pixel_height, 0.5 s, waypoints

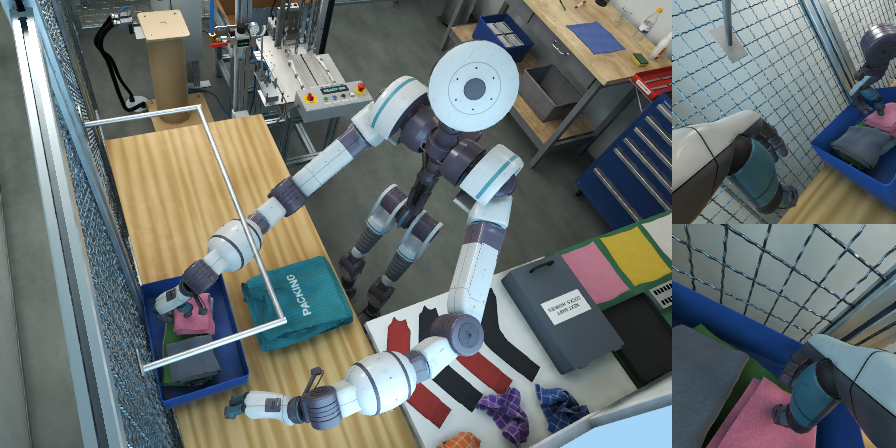R -235 1589 621, 14 99 2, -97 14 -17, 35, tips 21 31 153, 30 86 155, 6 86 154. L 21 1398 288, -34 94 0, 94 34 1, 51, tips 21 -23 153, 30 -94 154, 6 -93 154. Base. Camera 1669, 16 82 55, 98 -19 0

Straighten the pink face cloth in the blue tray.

R176314087499499503501t500499500i500500500m500500500 L246410271500500500501t500501500i500500500
